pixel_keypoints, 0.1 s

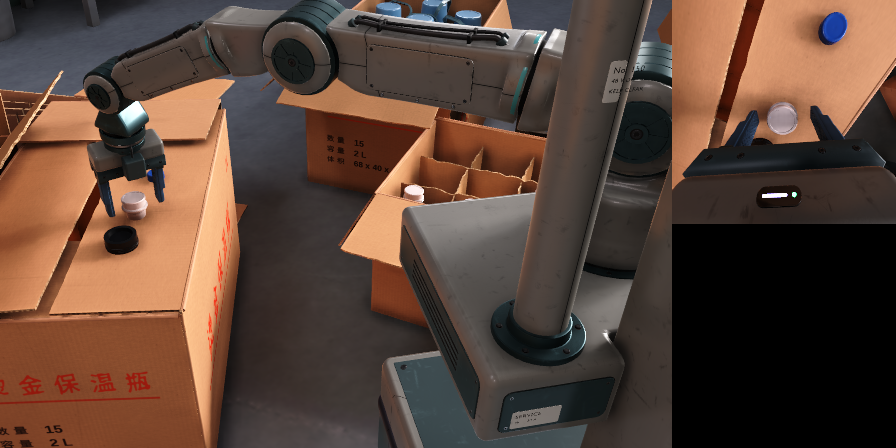R -343 -39 1162, -6 75 66, 85 -30 42, 75. Camera 1065, 0 -82 -57

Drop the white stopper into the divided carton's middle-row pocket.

R292389508274486508327461508
